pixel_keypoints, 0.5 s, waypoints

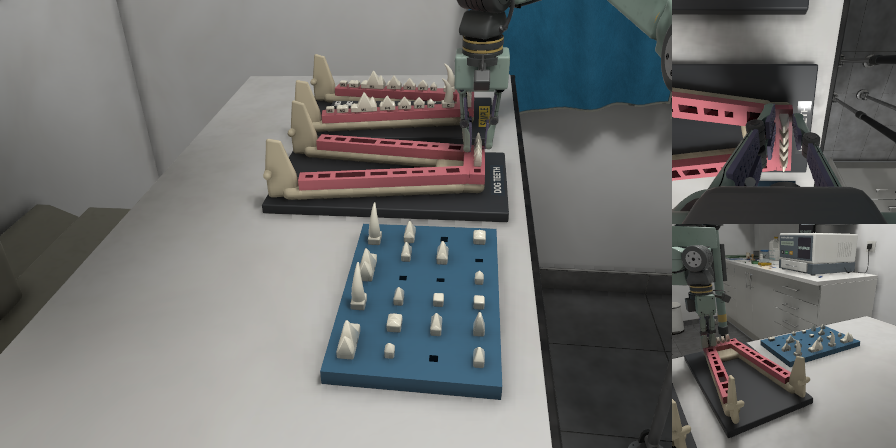R 243 -148 1100, 7 85 52, 98 4 -20, 22. Camera 538, -7 -85 -52

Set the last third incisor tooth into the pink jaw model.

R645224425
